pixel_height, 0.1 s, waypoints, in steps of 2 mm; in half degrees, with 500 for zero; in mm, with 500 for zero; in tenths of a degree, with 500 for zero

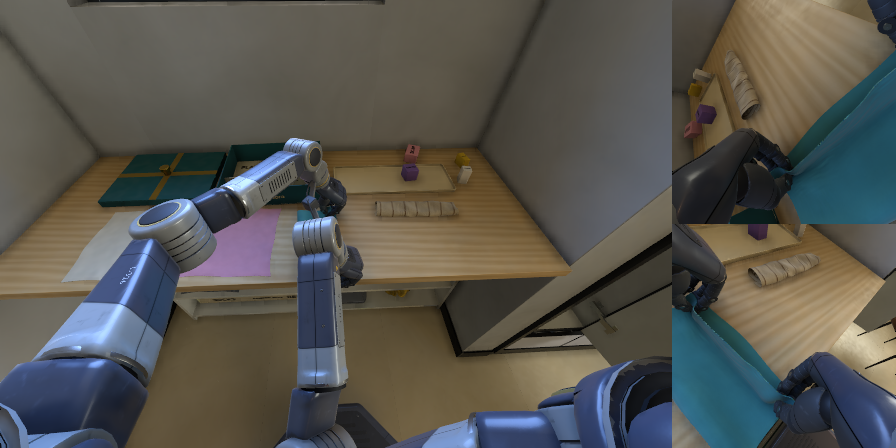R -8 544 333, -36 93 10, 88 30 37, 0, tips 15 43 123, 22 55 126, 4 53 125, -13 49 122, -27 51 109. L -31 544 542, -32 92 24, -95 -30 -11, 0, tips 15 -47 121, 22 -56 125, 4 -56 124, -13 -51 122, -28 -53 109. Base. Camera 1414, 0 74 67, 100 0 0

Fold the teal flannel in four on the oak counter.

R333271432499500502500t501506498i499493497m500498499r500500500l500501500 L326212432500500502500t502487494i498511495m500505498r500499500l500500500 B500499500
